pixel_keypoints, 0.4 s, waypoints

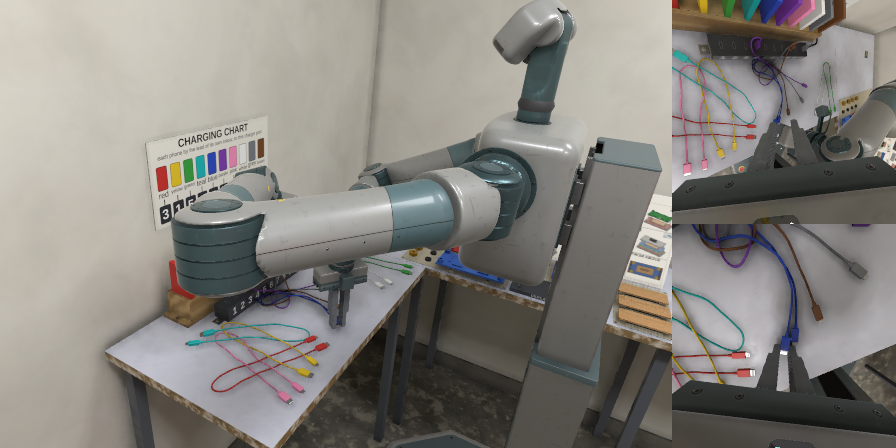R 3 253 1176, -5 91 41, 90 -14 42, 15. L -90 77 1059, 23 56 79, 45 -79 43, 26. Base. Camera 733, 6 -91 -41

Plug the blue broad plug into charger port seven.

R504552510494616499500613498 L444506500 B500500500
